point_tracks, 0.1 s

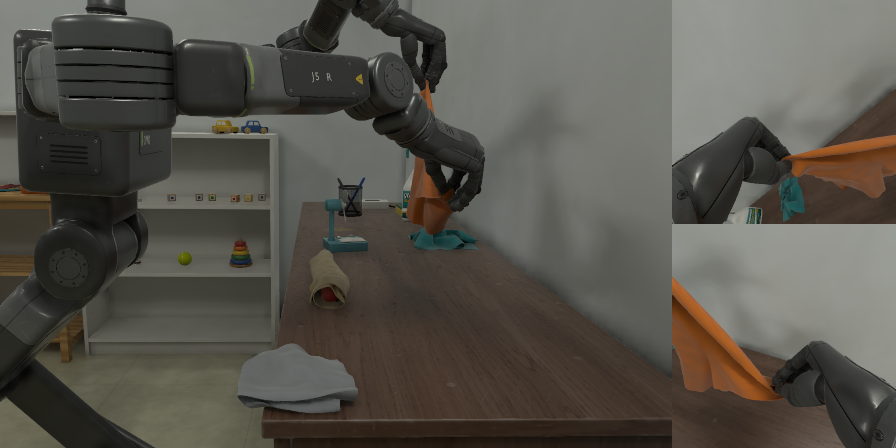R 167 -46 798, 9 73 67, 99 -13 1, 0, tips 15 44 124, 25 50 126, 4 49 126, -13 47 121, -28 49 109. L 162 -245 959, 18 88 44, -98 20 1, 0, tips 13 -42 124, 18 -52 126, 3 -48 124, -13 -47 122, -27 -49 110. Base. Camera 1108, 1 -98 -18
0: (453.2, 122.0, 0.717)
1: (442.0, 192.9, 0.798)
2: (455.5, 191.1, 0.798)
3: (0.015, 0.044, 0.124)
4: (0.025, 0.050, 0.126)
5: (0.004, 0.049, 0.126)
6: (-0.013, 0.047, 0.121)
7: (-0.028, 0.049, 0.109)
10: (418.8, 13.4, 0.906)
11: (421.1, 85.8, 0.959)
12: (432.2, 83.5, 0.959)
13: (0.013, -0.042, 0.124)
14: (0.018, -0.052, 0.126)
15: (0.003, -0.048, 0.124)
16: (-0.013, -0.047, 0.122)
17: (-0.027, -0.049, 0.110)
base: (0.000, 0.000, 0.000)

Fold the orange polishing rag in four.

0: (453.1, 125.0, 0.719)
1: (441.5, 194.9, 0.801)
2: (455.0, 193.1, 0.801)
3: (0.017, 0.062, 0.116)
4: (0.020, 0.037, 0.120)
5: (0.005, 0.043, 0.122)
6: (-0.013, 0.047, 0.122)
10: (418.8, 13.0, 0.907)
11: (421.0, 85.4, 0.959)
12: (432.1, 83.1, 0.959)
13: (0.018, -0.062, 0.115)
14: (0.019, -0.037, 0.120)
15: (0.004, -0.044, 0.123)
17: (-0.027, -0.050, 0.110)
